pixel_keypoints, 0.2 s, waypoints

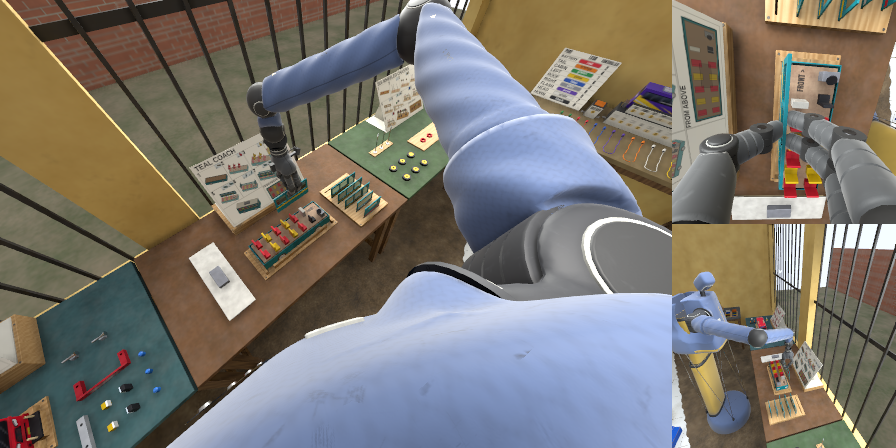R -189 -147 928, 5 57 82, 69 57 -44, 0, tips 0 -11 176, 15 10 178, -15 11 178. Base. Head -27 57. Camera 917, 0 -55 -84

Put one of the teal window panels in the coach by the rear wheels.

R435424472441456474444459474t500511495i500492497m500492497 B500500500
